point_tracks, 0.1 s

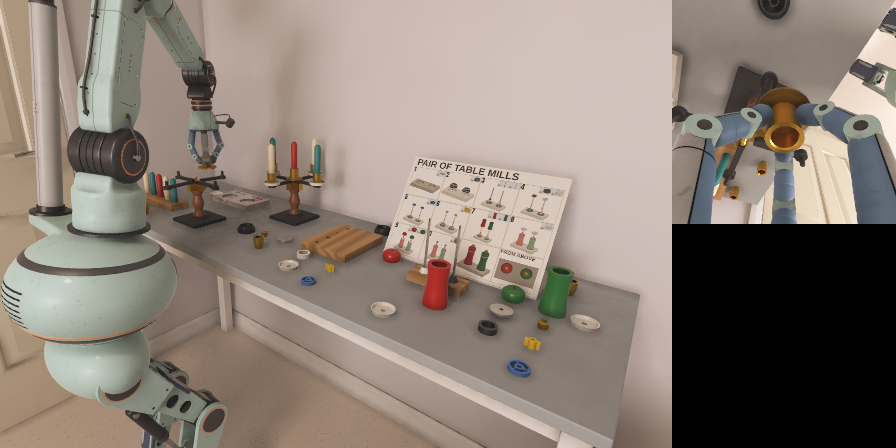R -402 -199 1265, -1 95 32, -69 23 -69, 24, tips 0 -20 146, 18 10 146, -17 10 146. Base. Camera 475, 3 -94 -33
0: (202.1, 119.2, 1.226)
1: (212.2, 158.1, 1.280)
2: (199.3, 159.8, 1.250)
3: (0.000, -0.020, 0.146)
4: (0.018, 0.010, 0.146)
5: (-0.017, 0.010, 0.146)
base: (0.000, 0.000, 0.000)

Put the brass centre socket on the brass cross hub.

0: (190.9, 122.2, 1.263)
1: (197.7, 159.8, 1.316)
2: (191.6, 161.4, 1.290)
3: (0.000, -0.009, 0.141)
4: (0.002, 0.001, 0.138)
5: (-0.002, 0.002, 0.138)
